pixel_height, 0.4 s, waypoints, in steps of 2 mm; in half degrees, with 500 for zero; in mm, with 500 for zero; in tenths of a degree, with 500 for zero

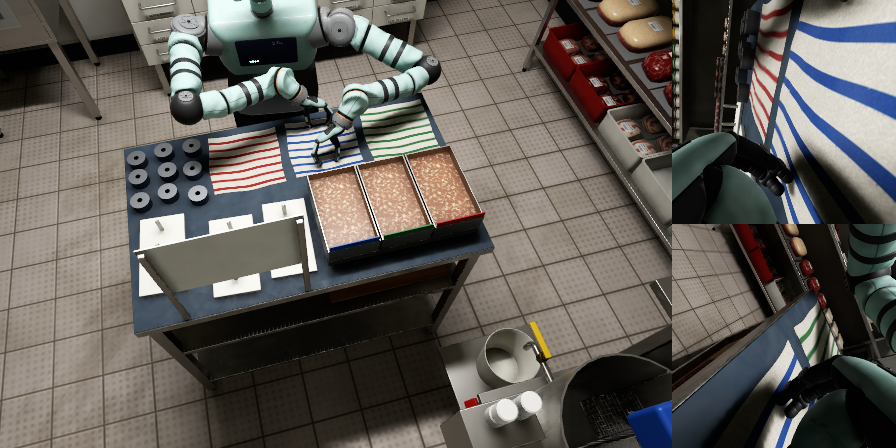R -52 1212 1078, 10 95 -29, 97 -3 25, 42, tips 12 13 104, 18 68 105, 3 66 105. L -22 1213 929, 8 84 -54, 97 7 25, 39, tips 11 -13 104, 17 -66 105, 4 -64 105. Base. Camera 2075, 0 87 50, 100 0 0

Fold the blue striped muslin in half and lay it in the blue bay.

R318124430500500500494t501505500i500494500m500497500 L327160429500500500483t503489499i500508499m500503499
